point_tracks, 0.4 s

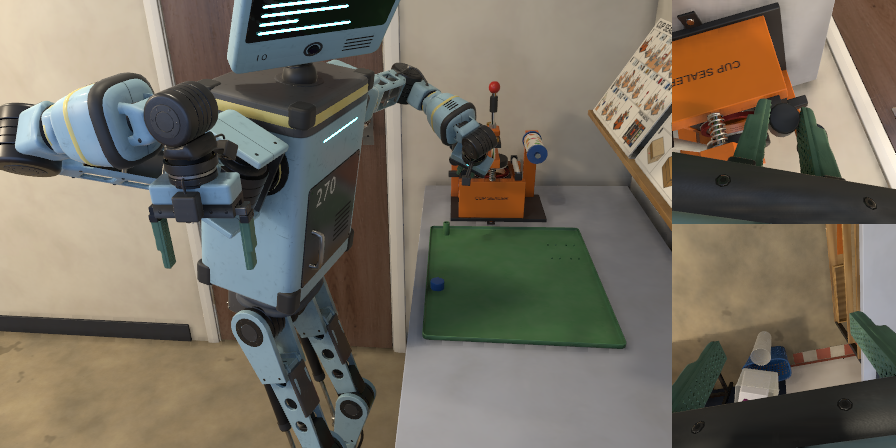R -178 49 847, 7 90 43, 98 0 -18, 110. L 385 -151 1801, 2 32 95, -85 -49 18, 24. Base. Camera 1627, -7 -90 -43
0: (193.2, 178.0, 0.796)
1: (165.0, 257.1, 0.859)
2: (252.8, 258.3, 0.836)
10: (472.0, 155.2, 1.687)
11: (457.6, 168.7, 1.805)
12: (470.9, 175.8, 1.797)
base: (0.000, 0.000, 0.000)

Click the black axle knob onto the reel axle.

0: (193.1, 177.8, 0.796)
1: (164.8, 257.0, 0.859)
2: (252.6, 258.2, 0.836)
10: (464.1, 148.7, 1.712)
11: (450.4, 164.1, 1.828)
12: (461.1, 167.1, 1.825)
